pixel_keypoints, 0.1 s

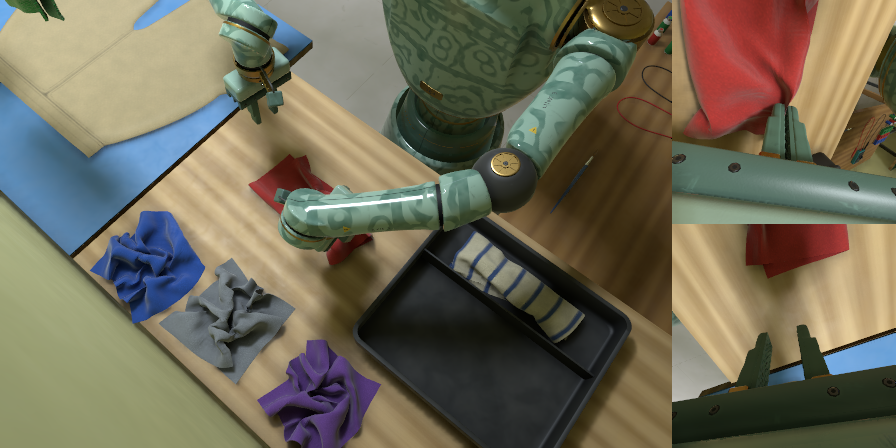R -138 -216 1006, 0 42 91, -77 58 -27, 29. L 26 -10 979, 33 -1 94, 60 -77 -22, 2. Base. Camera 933, 1 -41 -91

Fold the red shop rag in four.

R420267500 L492492511516485510508501511 B500500500
